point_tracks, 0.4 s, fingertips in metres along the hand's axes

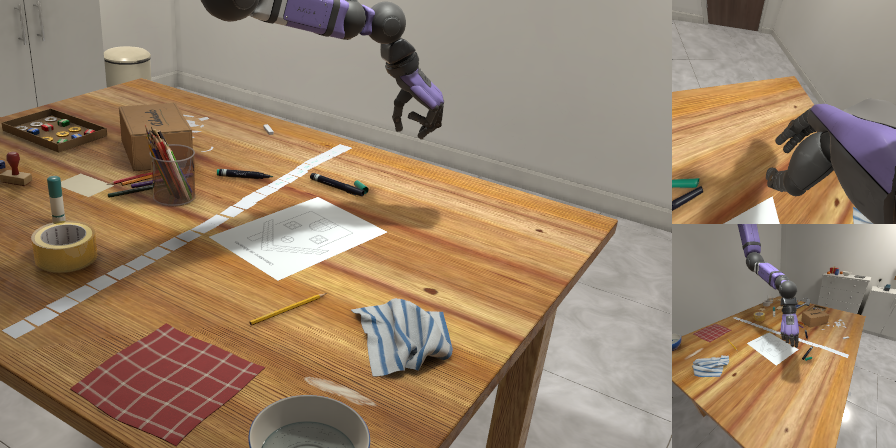R 159 -194 1534, -22 80 56, 97 22 7, 33, tips 15 19 122, 24 68 123, 6 65 123, -9 32 78, -18 32 71. Base. Camera 727, 6 -88 -46
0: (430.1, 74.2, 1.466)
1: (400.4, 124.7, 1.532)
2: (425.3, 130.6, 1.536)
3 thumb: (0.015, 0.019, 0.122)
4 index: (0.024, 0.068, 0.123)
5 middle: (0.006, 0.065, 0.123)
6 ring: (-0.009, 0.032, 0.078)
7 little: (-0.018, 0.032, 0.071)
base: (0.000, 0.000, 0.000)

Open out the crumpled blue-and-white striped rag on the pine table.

0: (429.0, 74.3, 1.399)
1: (404.4, 129.7, 1.462)
2: (419.5, 130.8, 1.472)
3 thumb: (0.015, 0.031, 0.122)
4 index: (0.024, 0.060, 0.122)
5 middle: (0.006, 0.059, 0.122)
6 ring: (-0.009, 0.031, 0.078)
